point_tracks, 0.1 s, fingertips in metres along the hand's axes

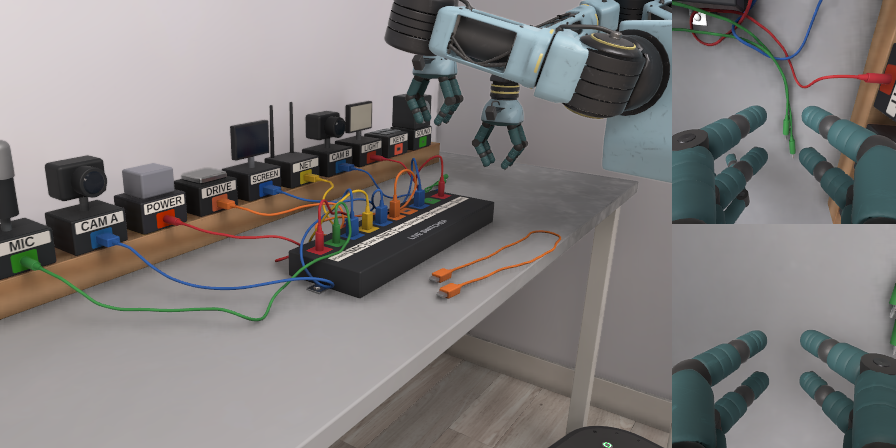R 354 -139 1382, -1 95 32, -86 -17 49, 23, tips 18 -20 131, 19 20 131, -19 20 131, -19 -20 131. L 199 -221 1306, -1 95 31, -83 -18 52, 25, tips 19 20 131, 19 -20 131, -19 -21 131, -19 20 132. Base. Camera 369, 0 -95 -32
0: (502.5, 103.7, 1.343)
1: (507.1, 160.5, 1.371)
2: (487.6, 158.0, 1.392)
3 thumb: (0.018, -0.020, 0.131)
4 index: (0.019, 0.020, 0.131)
5 middle: (-0.019, 0.020, 0.131)
6 ring: (-0.019, -0.020, 0.131)
10: (434.9, 55.5, 1.269)
11: (421.9, 114.7, 1.318)
12: (441.7, 116.6, 1.295)
13 thumb: (0.019, 0.020, 0.131)
14 index: (0.019, -0.020, 0.131)
15 middle: (-0.019, -0.021, 0.131)
16 ring: (-0.019, 0.020, 0.132)
base: (0.000, 0.000, 0.000)

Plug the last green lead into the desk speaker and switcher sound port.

0: (512.3, 104.1, 1.343)
1: (517.1, 160.7, 1.371)
2: (497.6, 158.4, 1.392)
10: (437.6, 85.7, 1.314)
11: (425.1, 141.6, 1.365)
12: (443.9, 144.1, 1.340)
16 ring: (-0.019, 0.020, 0.131)
